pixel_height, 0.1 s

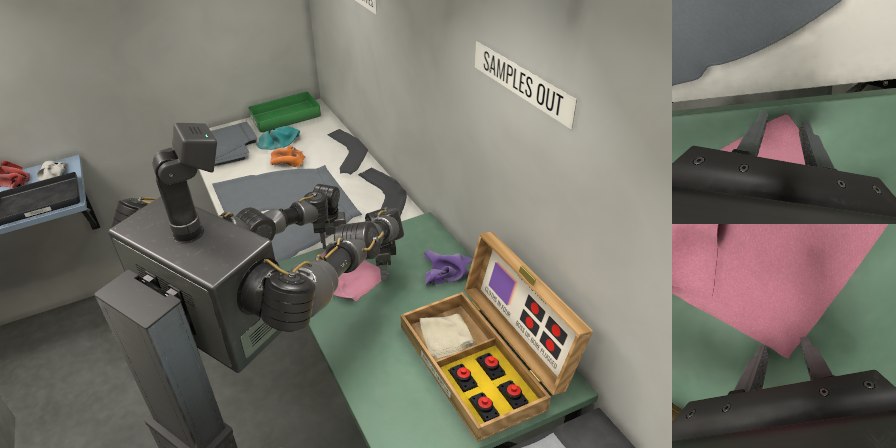R 26 1357 1477, 0 100 1, -4 -1 100, 46. L -142 1357 1634, 0 100 0, 100 0 4, 45. Base. Camera 1376, -6 61 79, 100 9 0

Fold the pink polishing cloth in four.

R382270017 L331244017 B500500500
